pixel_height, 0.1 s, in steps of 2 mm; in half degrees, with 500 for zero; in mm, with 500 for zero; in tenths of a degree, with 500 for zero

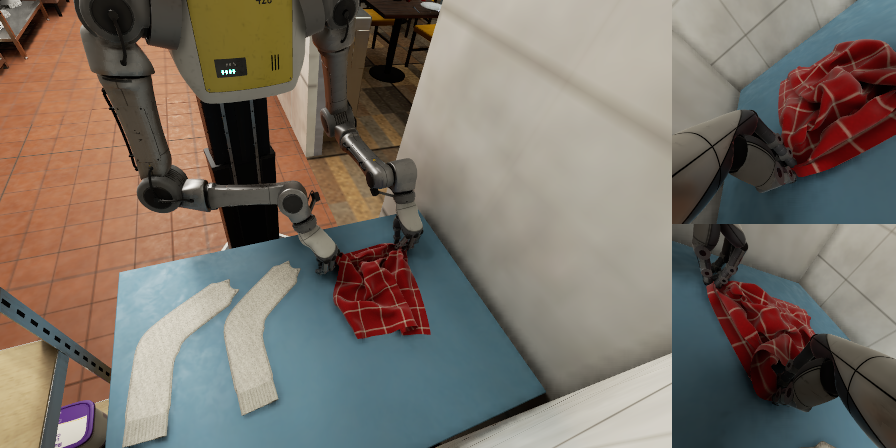R 41 785 529, 0 100 0, 77 0 -63, 0, tips 17 42 136, 26 54 136, 7 51 136, -11 51 132. L 281 785 624, 0 100 0, -42 0 91, 0, tips 17 -40 135, 26 -54 135, 6 -55 136, -11 -51 132. Base. Camera 1642, 7 75 66, 100 -10 0

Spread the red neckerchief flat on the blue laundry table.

R322265427500500500500t503521492i497489496m500495497r500500500 L398244426500500500500t503478492i497509496m500507496r500500500 B500500500
